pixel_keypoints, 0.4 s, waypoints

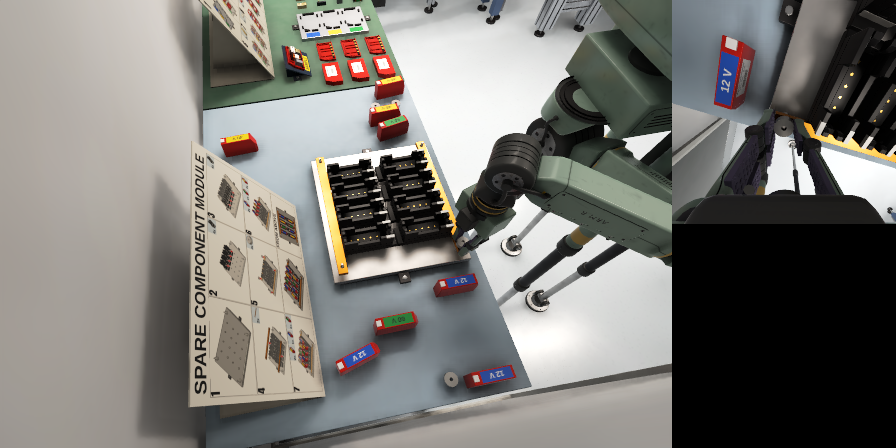R 266 33 746, 2 49 87, -48 -76 44, 23. Base. Camera 1596, -2 -49 -87

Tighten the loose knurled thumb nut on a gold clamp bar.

R645477500628533501624510500 B500500500
